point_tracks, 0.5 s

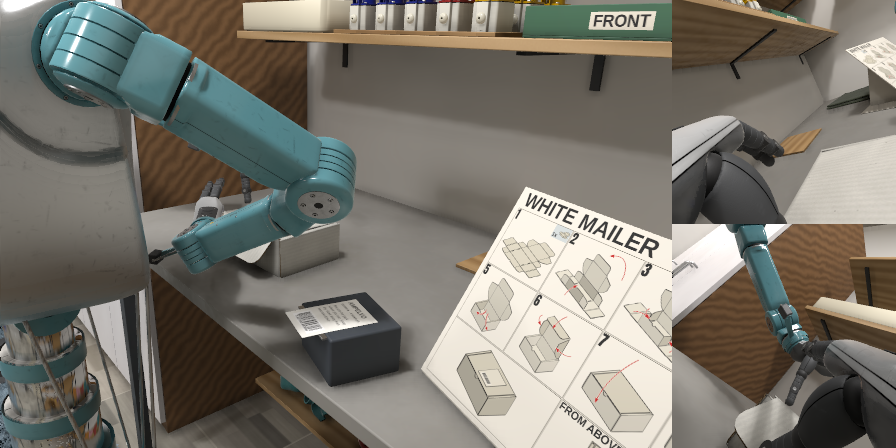R -251 12 1136, -4 36 93, -1 -93 36, 96, tips 15 4 126, 26 140 101, 4 151 104. L -150 -82 1252, 37 92 -13, -88 39 27, 96, tips 15 12 123, 21 -106 124, 4 -106 125. Base. Camera 1269, 2 -94 -33
0: (201.8, 206.1, 1.024)
1: (210.6, 255.9, 1.115)
2: (214.8, 203.0, 1.157)
3: (0.015, 0.004, 0.126)
4: (0.026, 0.140, 0.101)
5: (0.004, 0.151, 0.104)
10: (250.4, 139.2, 1.268)
11: (247.3, 197.2, 1.268)
12: (290.7, 176.3, 1.237)
13: (0.015, 0.012, 0.123)
14: (0.021, -0.106, 0.124)
15: (0.004, -0.106, 0.125)
base: (0.000, 0.000, 0.000)

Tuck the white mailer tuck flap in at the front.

0: (202.8, 228.8, 1.031)
1: (212.2, 272.3, 1.129)
2: (215.5, 218.0, 1.162)
3: (0.013, 0.002, 0.125)
4: (0.026, 0.143, 0.097)
10: (250.9, 143.3, 1.271)
11: (247.7, 201.2, 1.270)
12: (291.1, 180.5, 1.239)
13: (0.015, 0.013, 0.123)
14: (0.021, -0.105, 0.124)
